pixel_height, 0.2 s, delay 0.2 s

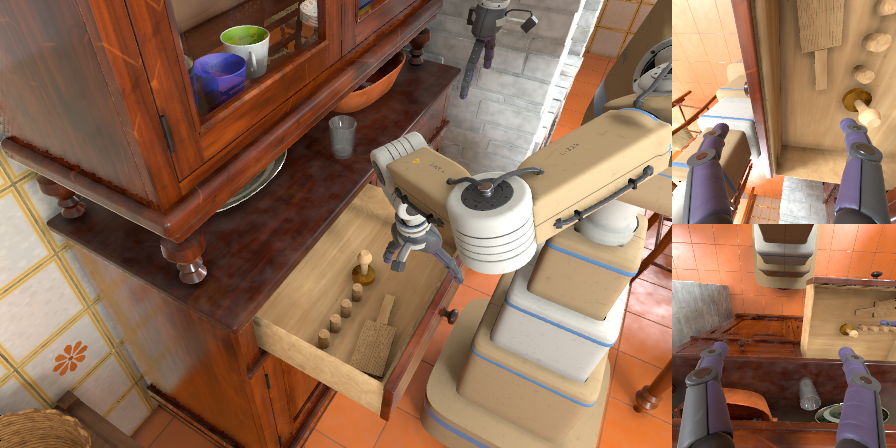R 294 483 928, 0 100 0, -51 0 -86, 126, tips 0 -74 146, 0 74 147. L 170 726 612, 24 96 14, -87 14 47, 126, tips 0 75 146, 0 -74 147. Camera 885, 0 70 71, 100 0 0

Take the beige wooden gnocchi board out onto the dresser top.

R476076402500500500500 L401269149470492518500
